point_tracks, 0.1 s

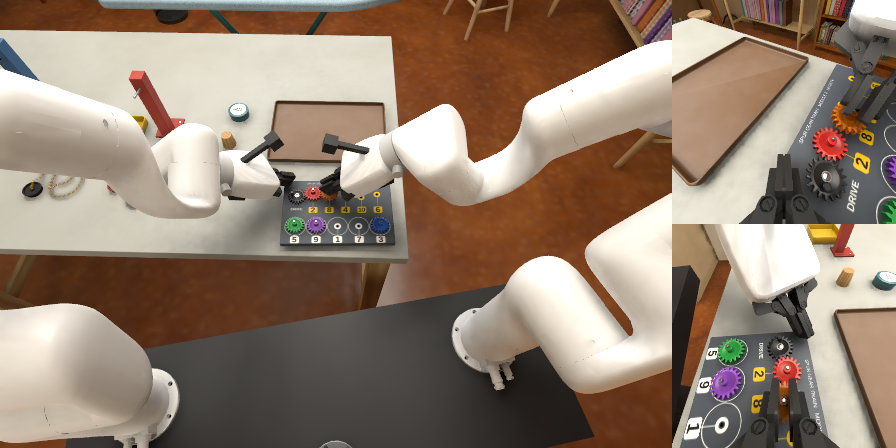R -7 -84 757, -72 29 63, 8 -87 49, 9. L -115 -99 794, 65 -3 76, 51 75 -42, 0. Camera 689, 0 -49 -87
0: (377.3, 160.5, 0.682)
1: (331.0, 188.7, 0.750)
2: (332.1, 177.6, 0.764)
10: (235.6, 173.7, 0.704)
11: (284.7, 181.0, 0.790)
12: (280.6, 174.7, 0.798)

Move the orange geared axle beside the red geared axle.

0: (378.9, 162.7, 0.686)
1: (331.8, 187.8, 0.754)
2: (332.6, 180.1, 0.764)
10: (236.0, 174.5, 0.705)
11: (284.9, 181.9, 0.792)
12: (280.8, 175.6, 0.800)
